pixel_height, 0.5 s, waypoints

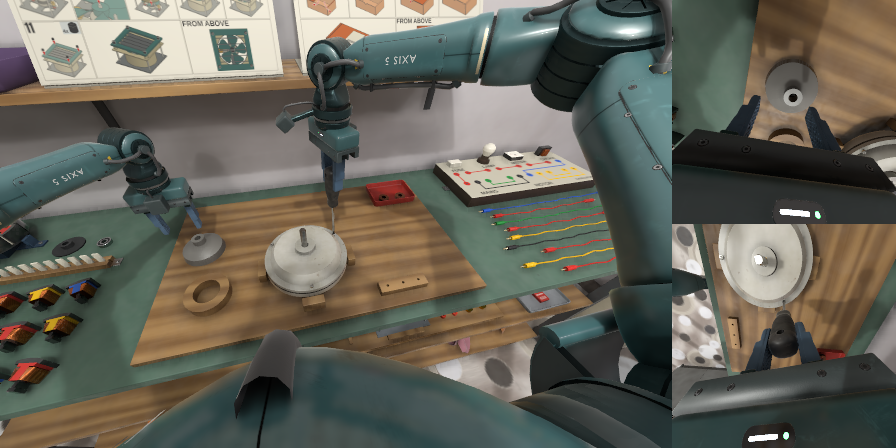R -7 274 414, 0 100 0, -52 0 85, 31. L -388 397 399, 0 100 1, 95 0 30, 64. Base. Camera 517, 0 70 71, 100 0 0

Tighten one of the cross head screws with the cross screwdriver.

R332176253500451500490 L181225120
